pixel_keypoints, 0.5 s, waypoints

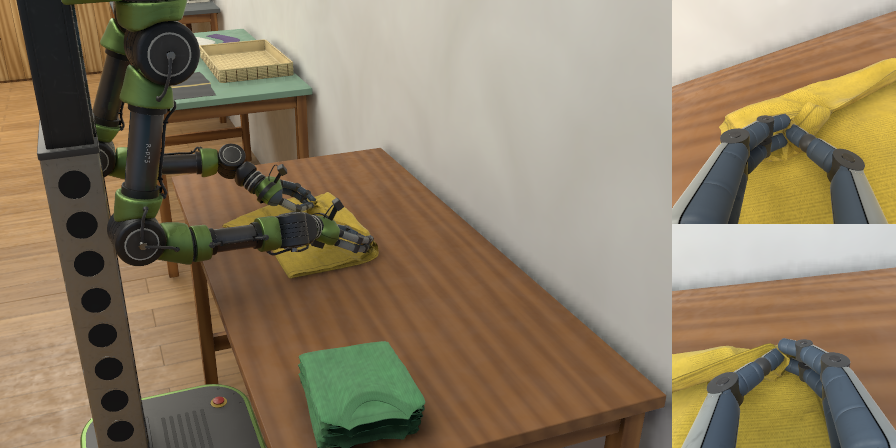R 72 43 1858, 87 25 43, 31 40 -86, 0, tips 0 -8 144, 12 3 146, -12 4 145. L -75 -59 2064, 87 26 43, 14 70 -70, 0, tips 0 11 144, 12 -2 147, -12 -2 145. Base. Camera 876, -3 -90 -43

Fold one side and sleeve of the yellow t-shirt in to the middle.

R487506501527522501530527501t500530480i500475485m500476486 L432449501t500469480i500527483m500523485 B500499500
